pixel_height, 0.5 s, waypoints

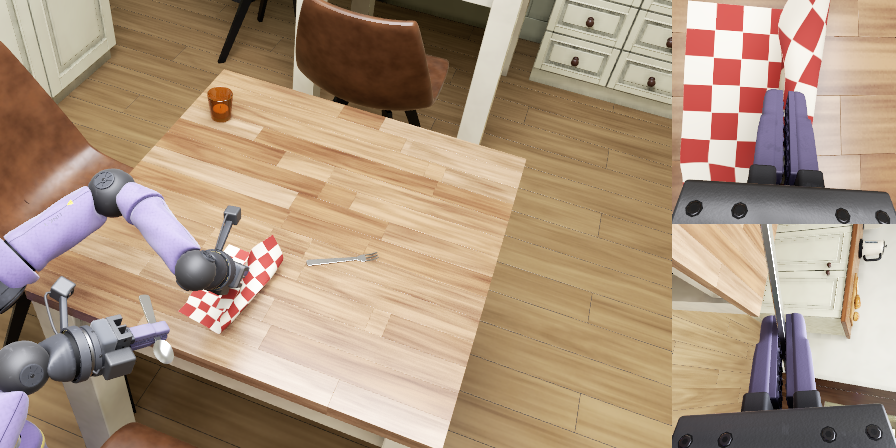R -174 798 548, 75 34 56, 31 -94 14, 3. L -92 983 819, 33 71 63, 89 -1 -45, 2. Camera 1056, 6 72 69, 100 -8 0

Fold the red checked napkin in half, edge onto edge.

R157331259500500500498 L212268034500498501498
